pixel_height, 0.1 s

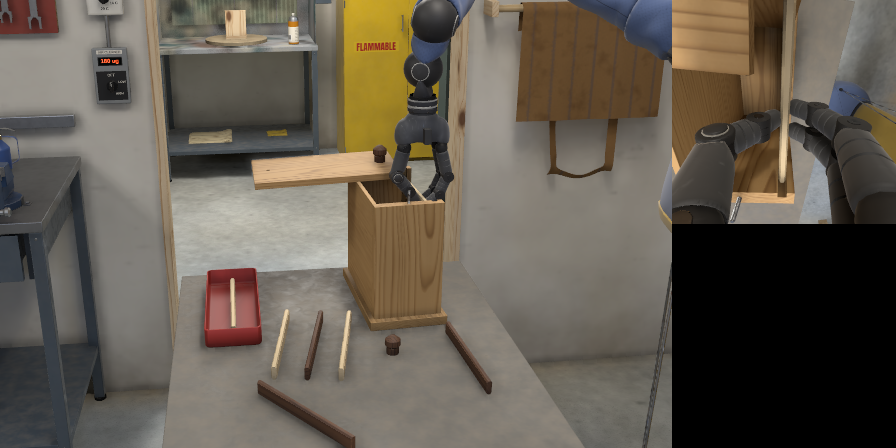R 170 560 1707, 1 100 0, 99 -1 16, 5, tips 0 -13 176, 15 13 178, -15 14 178. Base. Camera 797, 0 34 94, 100 1 0

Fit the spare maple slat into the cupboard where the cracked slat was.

R419214196500501500495t500514494i500489496m500490496 B500500500
